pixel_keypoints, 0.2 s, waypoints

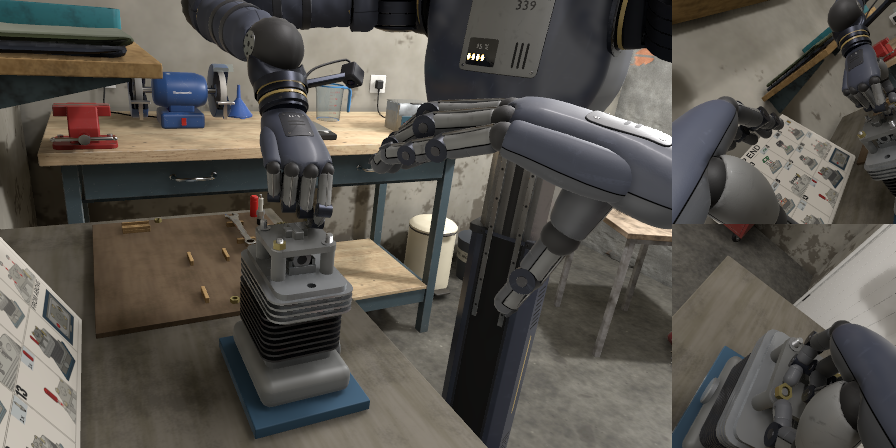R -37 1 621, -8 93 37, 38 37 -85, 4, tips 18 34 105, 18 63 107, 7 44 67, -10 40 60, -21 39 54. L 81 1 344, -57 53 63, 55 81 -18, 96, tips 15 12 123, 21 -106 124, 4 -107 125, -13 -107 121, -28 -103 103. Base. Camera 1286, 7 -93 -36

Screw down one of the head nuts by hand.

R474353498465496493474504504i500500500m500500500r500500500l501500500 L782321499t500499501i500500500m500501500l500498500 B500500500
